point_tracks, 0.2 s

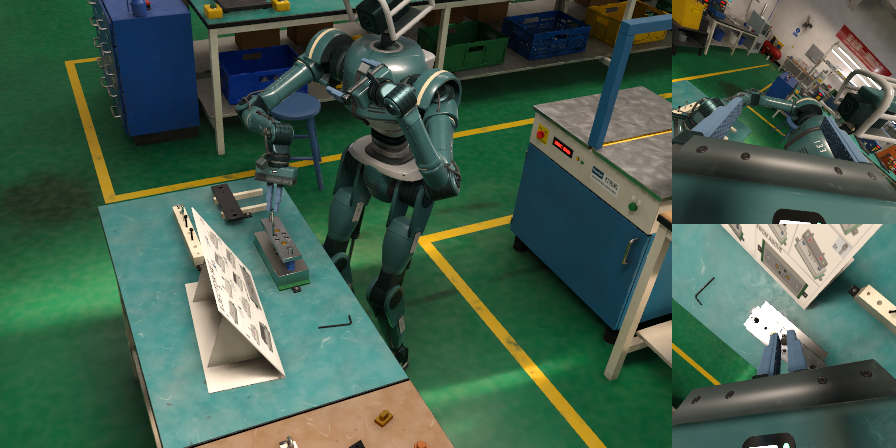R -179 -47 2021, -13 96 23, -97 -17 20, 11. L 32 -373 1811, -57 -41 71, 74 -64 22, 110. Base. Camera 1367, 4 -81 -59
0: (276.3, 164.6, 1.993)
1: (276.9, 207.2, 2.018)
2: (266.7, 205.4, 2.024)
10: (376.5, 89.0, 1.725)
11: (366.3, 60.9, 1.825)
12: (328.7, 91.3, 1.797)
base: (0.000, 0.000, 0.000)

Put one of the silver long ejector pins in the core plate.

0: (279.5, 164.3, 1.993)
1: (278.6, 206.5, 2.019)
2: (271.8, 205.4, 2.023)
10: (376.4, 89.0, 1.725)
11: (366.2, 60.9, 1.825)
12: (328.7, 91.3, 1.797)
